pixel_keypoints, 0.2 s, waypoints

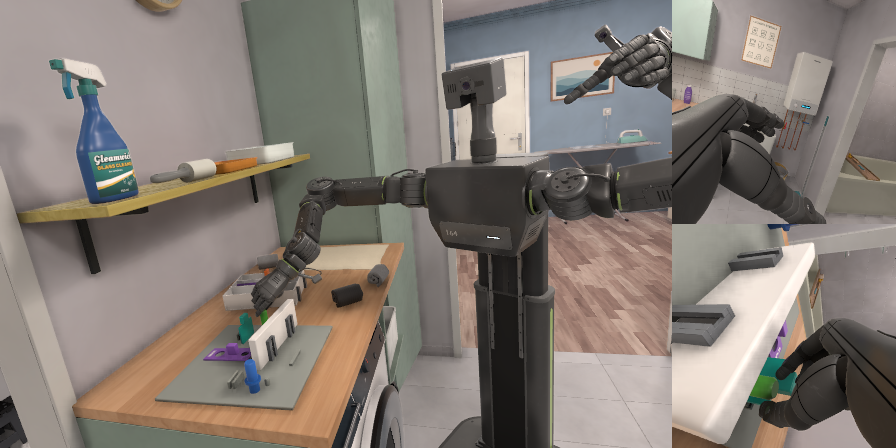R -199 233 1043, -48 76 45, -41 26 -87, 15, tips 12 19 105, 13 56 106, 5 36 62, -8 34 55, -18 33 50. L 341 -189 515, -85 53 0, 7 11 99, 81, tips 13 10 103, 18 -89 104, 3 -89 105, -11 -90 102, -24 -88 86. Base. Camera 521, -12 -97 -23

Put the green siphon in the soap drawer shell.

R445586502429628499424634505t500505499i500492500m500501500r500500500l501500499 L828216501732311500777258500 B500500500
